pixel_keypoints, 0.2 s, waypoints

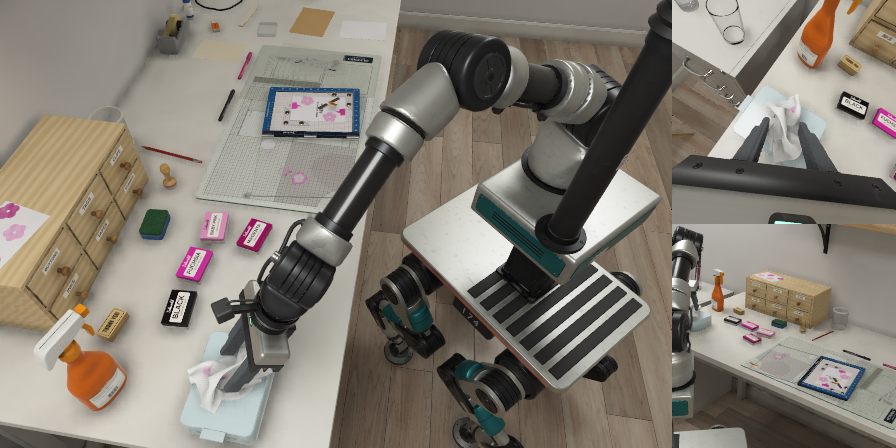R -174 239 833, -47 63 62, -23 -77 60, 53. Camera 900, 0 -62 -79

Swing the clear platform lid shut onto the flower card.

R432626461405715464402652467
